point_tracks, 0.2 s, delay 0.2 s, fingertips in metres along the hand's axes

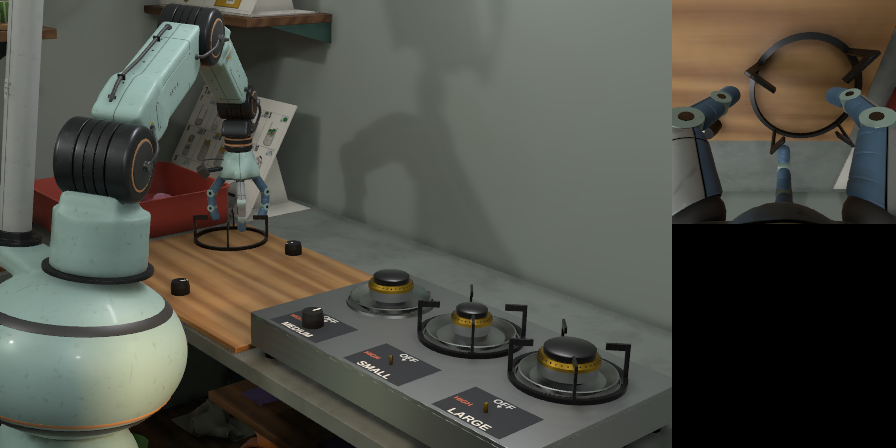R -208 -15 2151, 0 96 28, -14 -28 95, 102, tips 0 -62 147, 52 30 147, -48 27 146. Base. Camera 673, 1 -96 -29
0: (237.9, 162.1, 2.118)
1: (240.7, 223.9, 2.093)
2: (237.9, 208.7, 2.209)
3 thumb: (0.000, -0.062, 0.147)
4 index: (0.052, 0.030, 0.147)
5 middle: (-0.048, 0.027, 0.146)
base: (0.000, 0.000, 0.000)

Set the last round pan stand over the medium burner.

0: (237.8, 162.3, 2.118)
1: (240.5, 223.1, 2.100)
2: (238.0, 209.6, 2.203)
3 thumb: (0.000, -0.056, 0.147)
4 index: (0.046, 0.026, 0.147)
5 middle: (-0.040, 0.023, 0.146)
